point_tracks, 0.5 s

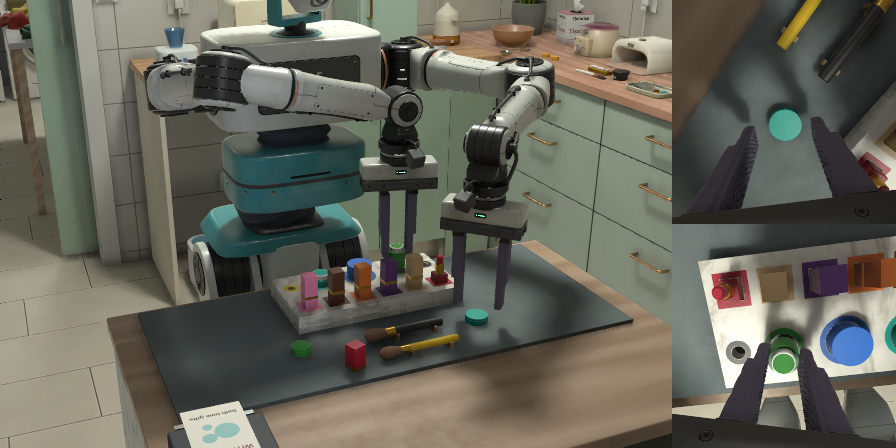R 108 44 1530, 1 93 38, -99 5 -10, 30. L 233 119 1409, 0 93 38, -92 -15 37, 56. Base. Camera 698, -1 -93 -38
0: (397.1, 184.1, 1.484)
1: (409.5, 247.1, 1.533)
2: (381.8, 248.6, 1.527)
10: (482.1, 228.0, 1.364)
11: (455.0, 291.7, 1.423)
12: (500.8, 299.9, 1.395)
base: (0.000, 0.000, 0.000)

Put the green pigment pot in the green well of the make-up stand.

0: (397.0, 187.5, 1.486)
1: (407.1, 250.4, 1.534)
2: (384.1, 251.6, 1.529)
10: (481.0, 231.5, 1.367)
11: (454.0, 294.9, 1.426)
12: (499.6, 303.2, 1.398)
